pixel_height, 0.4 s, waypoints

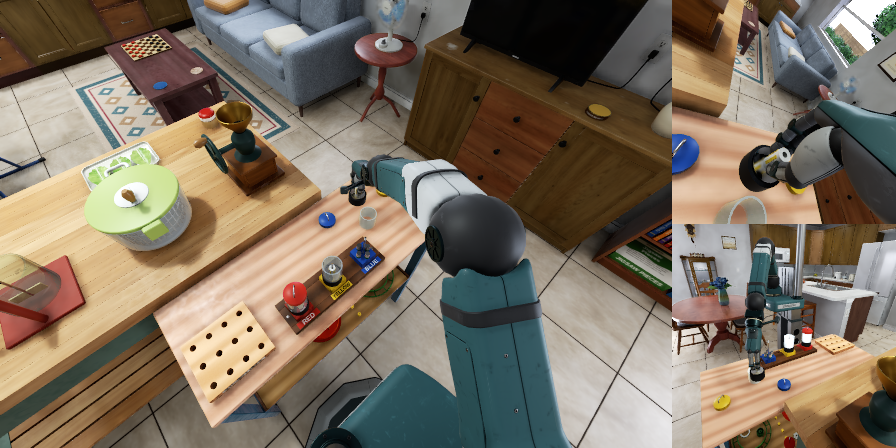R 69 679 572, -1 100 5, -17 -5 98, 9, tips 16 33 124, 24 58 125, 7 57 125. Base. Head 50 57. Camera 805, 0 84 54, 100 0 0

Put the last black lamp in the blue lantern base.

R363197193499498500491t501512497i499494498m499494497 B500500500
